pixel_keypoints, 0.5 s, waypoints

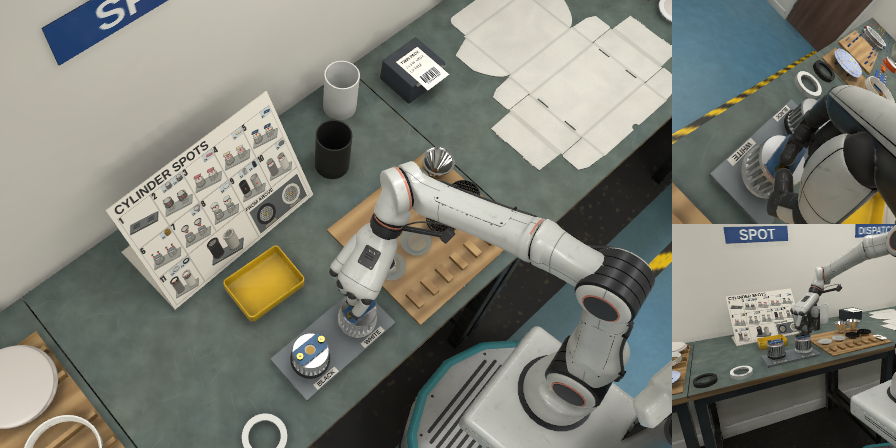R 66 158 1580, -3 45 89, -53 75 -40, 0, tips 23 52 154, 26 79 156, 9 63 90, -14 59 81, -31 59 73. Base. Camera 1566, 4 -45 -89

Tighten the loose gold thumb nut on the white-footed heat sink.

R536576500535607499527610502t502507497i501493497m500501498r500502499l501500500 B500500500
